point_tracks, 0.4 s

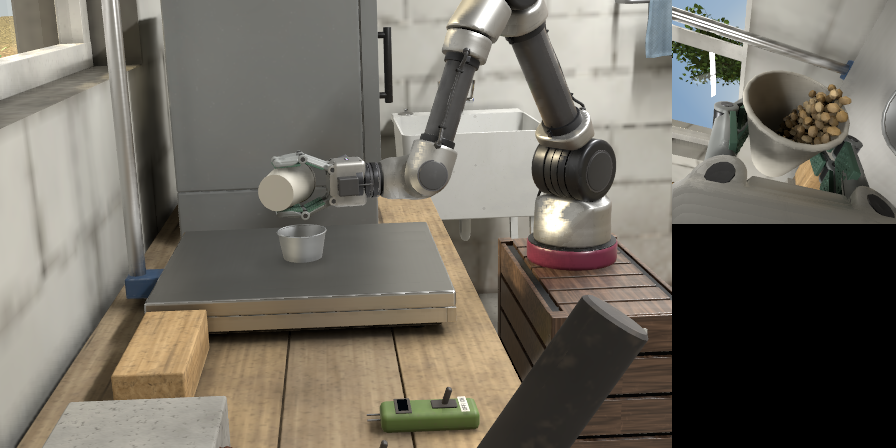R -96 -66 1600, -98 8 -16, 4 97 25, 74. Camera 528, -4 -97 -26
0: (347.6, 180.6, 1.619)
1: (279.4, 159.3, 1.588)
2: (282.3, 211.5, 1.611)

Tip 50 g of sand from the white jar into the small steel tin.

0: (347.4, 180.9, 1.615)
1: (279.0, 160.8, 1.585)
2: (281.9, 210.8, 1.607)
